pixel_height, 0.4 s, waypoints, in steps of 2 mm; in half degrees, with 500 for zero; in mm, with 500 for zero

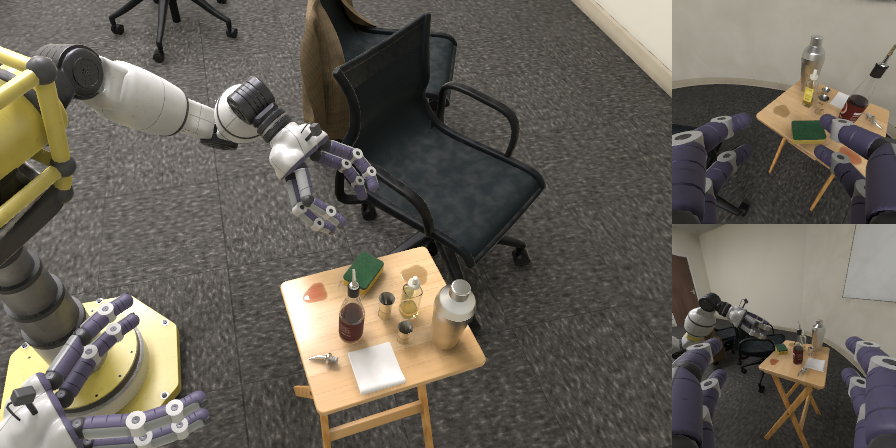R -287 817 388, 74 11 66, 66 -2 -75, 202, tips 29 -117 235, 29 116 235, -29 116 235, -29 -116 235. L 43 940 848, 69 53 -49, -58 0 -82, 113, tips 29 71 235, 29 -67 235, -29 -67 235, -29 67 235. Camera 1739, 1 77 64, 100 -1 0

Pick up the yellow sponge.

R156359461 L355235384507498509502t500499500i500498500m500498500r500502500
